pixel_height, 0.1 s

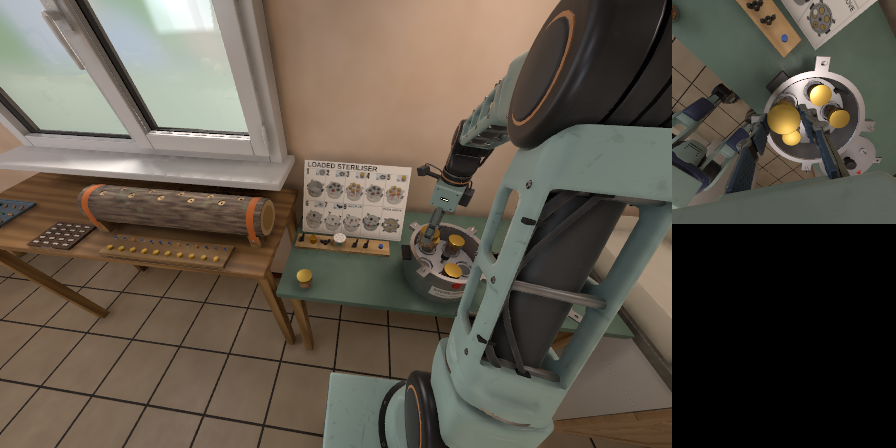R 280 484 448, 0 100 0, 56 0 83, 50. Base. Camera 724, 0 71 70, 100 0 0

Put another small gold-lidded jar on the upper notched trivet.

R450230250500494500490 B500500500
